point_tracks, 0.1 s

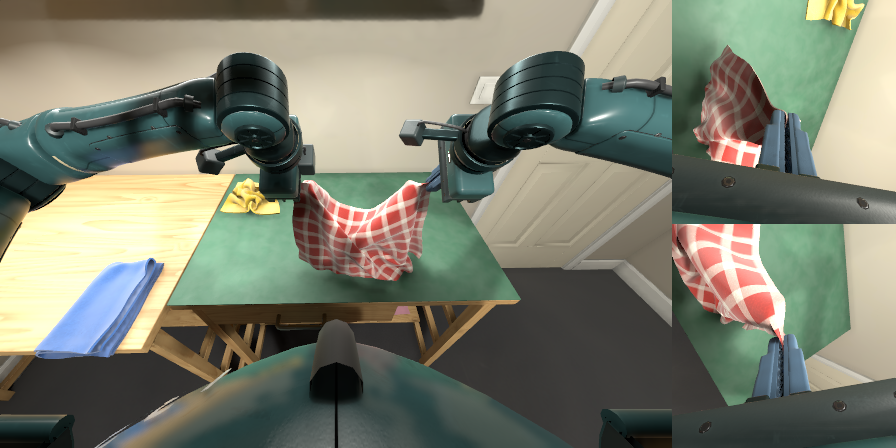R 177 -73 410, 0 16 99, 0 -99 16, 2. L -76 -73 414, 0 17 98, 0 -98 17, 2. Base. Head 0 45. Camera 1328, 0 -71 -71
0: (472.5, 150.8, 0.292)
1: (433.2, 188.5, 0.409)
2: (432.3, 176.6, 0.412)
10: (277.2, 150.6, 0.296)
11: (293.7, 176.8, 0.416)
12: (293.4, 188.6, 0.412)
base: (0.000, 0.000, 0.000)
head: (0.001, 0.787)

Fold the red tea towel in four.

0: (472.5, 151.8, 0.292)
1: (433.1, 188.1, 0.409)
2: (432.4, 177.2, 0.412)
10: (277.2, 150.8, 0.296)
11: (293.7, 177.5, 0.416)
12: (293.4, 188.0, 0.413)
head: (0.002, 0.786)
